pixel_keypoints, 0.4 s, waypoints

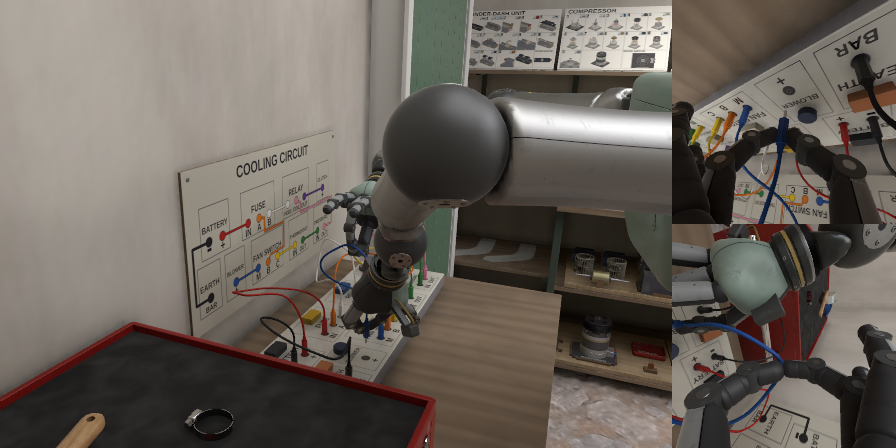R 23 35 911, -37 64 -68, -17 -76 -62, 0, tips 0 -9 129, 23 78 145, 0 6 131, -23 78 145. L 53 178 942, -17 66 74, -89 21 -39, 4, tips 0 10 144, 23 -89 139, 0 -12 146, -23 -90 139. Base. Camera 544, 1 -96 -29

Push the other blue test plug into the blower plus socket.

R535478505513550508511534504t500507495i500500500m500488492r500500500 L545605506524664507533659504t500478487i500511506m500535478r500501501 B500500500
